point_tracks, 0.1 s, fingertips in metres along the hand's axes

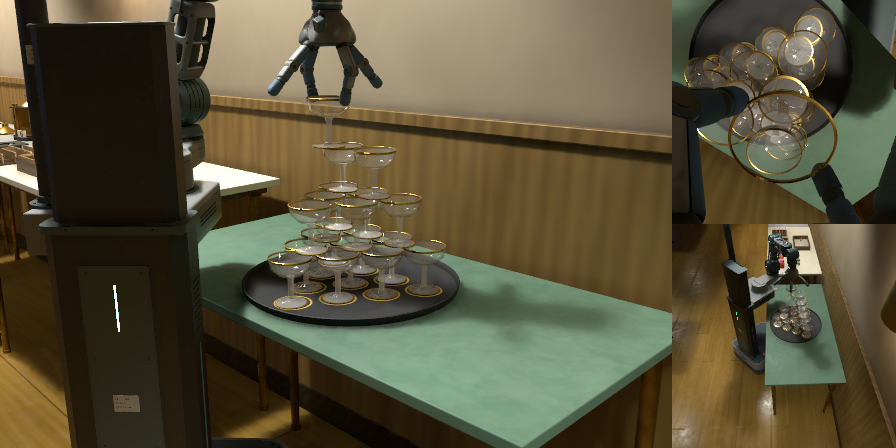R -15 -255 1399, 1 96 26, -60 -20 77, 82, tips 0 -51 158, 126 0 136, 0 49 158, -126 0 136. Base. Camera 1227, -2 -97 -26
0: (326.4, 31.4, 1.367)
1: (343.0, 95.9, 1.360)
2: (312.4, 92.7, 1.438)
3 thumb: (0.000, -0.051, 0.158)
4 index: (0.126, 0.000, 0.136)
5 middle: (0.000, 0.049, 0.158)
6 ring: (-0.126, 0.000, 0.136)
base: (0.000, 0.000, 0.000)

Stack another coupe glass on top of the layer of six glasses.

0: (326.3, 36.8, 1.371)
1: (340.5, 100.9, 1.369)
2: (314.5, 97.9, 1.436)
3 thumb: (0.000, -0.046, 0.157)
5 middle: (0.000, 0.041, 0.157)
